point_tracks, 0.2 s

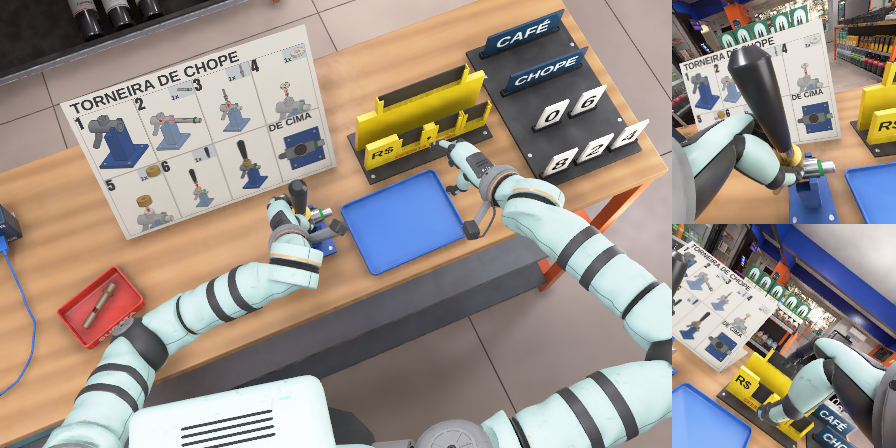R 173 -91 1230, -34 9 94, -36 -93 -4, 40, tips 12 3 104, 13 76 105, 5 36 62. L -60 -15 1289, 34 -1 94, 69 68 -25, 29, tips 14 -19 104, 17 -60 105, 4 -61 104. Base. Camera 2197, 0 -35 -94
0: (480.0, 153.9, 1.117)
1: (448.4, 184.3, 1.231)
2: (435.1, 149.6, 1.228)
3: (0.012, 0.003, 0.104)
4: (0.013, 0.076, 0.105)
5: (0.005, 0.036, 0.062)
10: (270.1, 213.9, 1.176)
11: (309.7, 223.7, 1.283)
12: (290.3, 204.5, 1.295)
13: (0.014, -0.019, 0.104)
14: (0.017, -0.060, 0.105)
15: (0.004, -0.061, 0.104)
base: (0.000, 0.000, 0.000)

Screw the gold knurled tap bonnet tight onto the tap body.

0: (479.6, 153.8, 1.117)
1: (448.1, 184.3, 1.231)
2: (434.8, 149.6, 1.228)
10: (261.3, 199.0, 1.186)
11: (301.5, 222.8, 1.285)
12: (296.3, 205.7, 1.296)
13: (0.013, -0.032, 0.101)
14: (0.018, -0.052, 0.103)
15: (0.004, -0.058, 0.104)
